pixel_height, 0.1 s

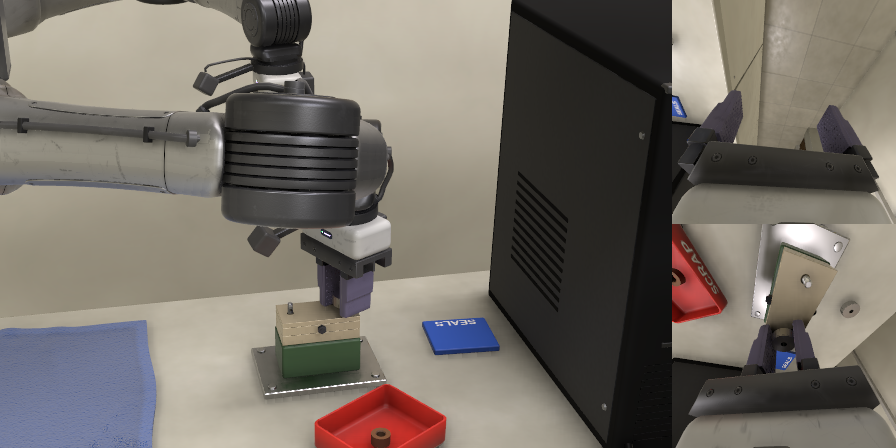R 15 558 1027, 0 100 0, -65 0 76, 24. L -75 488 1342, 0 100 0, -23 0 97, 94. Camera 650, 0 42 91, 100 -1 0

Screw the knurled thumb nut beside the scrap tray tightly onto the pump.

R342295093500555501476 L277141161
